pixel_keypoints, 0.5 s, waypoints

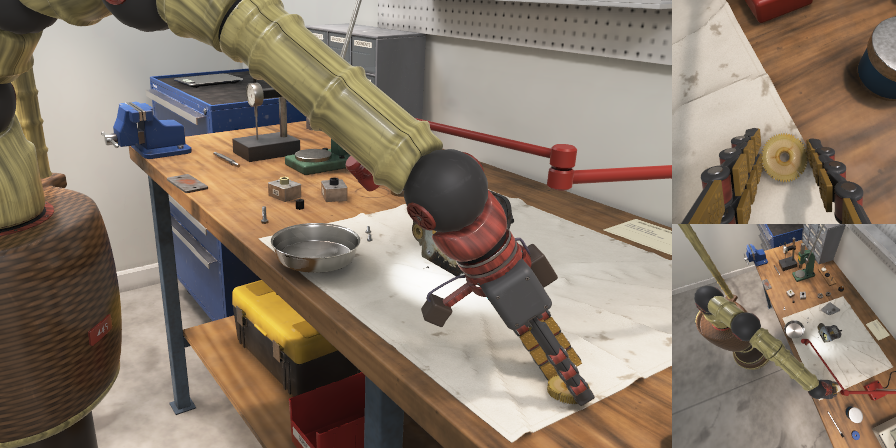R 266 172 737, 57 74 36, 10 37 -92, 44. Camera 464, 0 -93 -37

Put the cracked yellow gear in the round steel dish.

R663578501702669496722709506
